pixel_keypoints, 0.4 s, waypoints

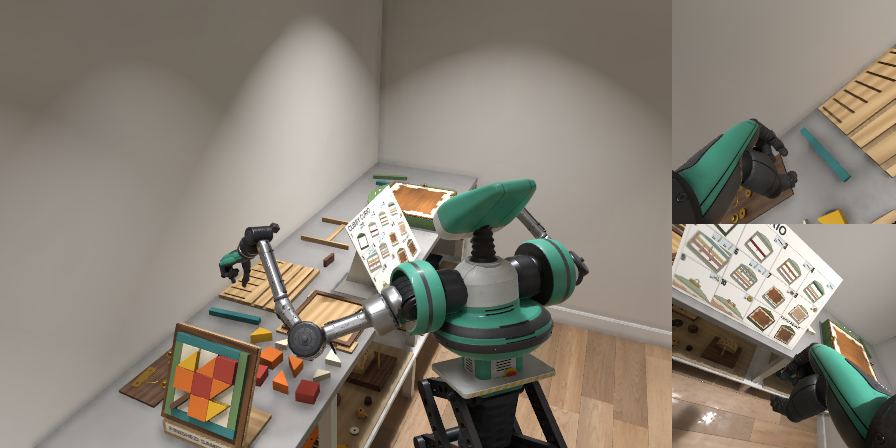R 482 53 2058, 0 90 43, -81 -25 53, 14, tips 15 26 125, 15 67 126, 7 43 74, -10 40 66, -22 39 59. L -301 177 1731, 0 90 44, 87 22 -45, 14, tips 15 -27 125, 15 -67 125, 6 -43 74, -10 -40 66, -21 -39 59. Base. Camera 1089, 0 -90 -43

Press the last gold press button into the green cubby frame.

R632475500632521501626519499t500500500i500500500m500500500r500500500l500500500 L364568476372619480364619473t500500500i500500500m500500500r500500500l500500500 B500500500
